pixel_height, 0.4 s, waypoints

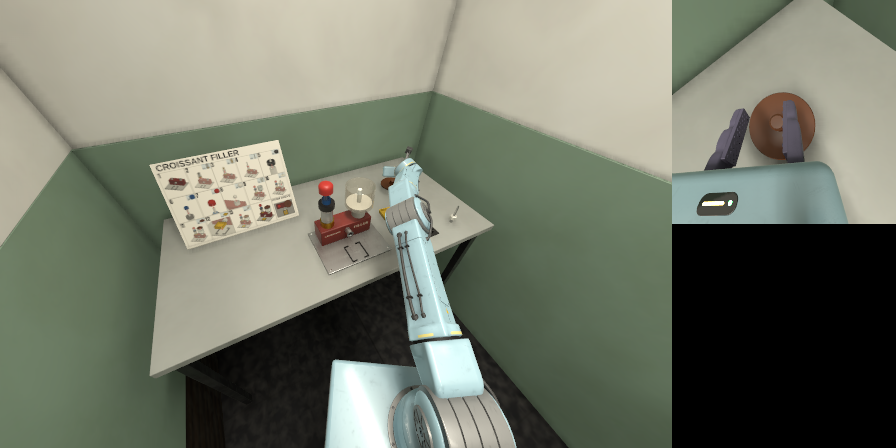R 284 570 899, 7 53 84, 100 -1 -8, 42. Base. Head 5 45. Camera 646, 0 71 70, 100 0 0

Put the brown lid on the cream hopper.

R394180029500500500500 B500500500 E500500
